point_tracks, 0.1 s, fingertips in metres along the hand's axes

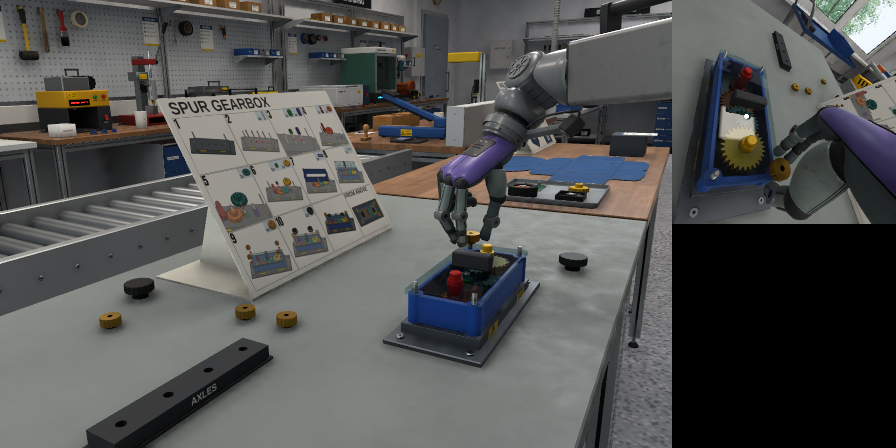R 189 13 775, 2 96 27, -92 13 -38, 30, tips 15 25 122, 24 70 123, 7 69 123, -8 32 78, -19 32 70. Base. Camera 1137, -2 -97 -25
0: (474.3, 146.1, 0.743)
1: (485.2, 229.8, 0.785)
2: (455.9, 234.6, 0.766)
3 thumb: (0.015, 0.025, 0.122)
4 index: (0.024, 0.070, 0.123)
5 middle: (0.007, 0.069, 0.123)
6 ring: (-0.008, 0.032, 0.078)
7 little: (-0.019, 0.032, 0.070)
base: (0.000, 0.000, 0.000)

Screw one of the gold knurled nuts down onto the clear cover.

0: (474.3, 145.0, 0.746)
1: (478.1, 227.5, 0.794)
2: (462.6, 235.1, 0.758)
3 thumb: (0.015, 0.027, 0.122)
4 index: (0.024, 0.068, 0.123)
5 middle: (0.007, 0.069, 0.122)
6 ring: (-0.008, 0.032, 0.077)
7 little: (-0.018, 0.033, 0.071)
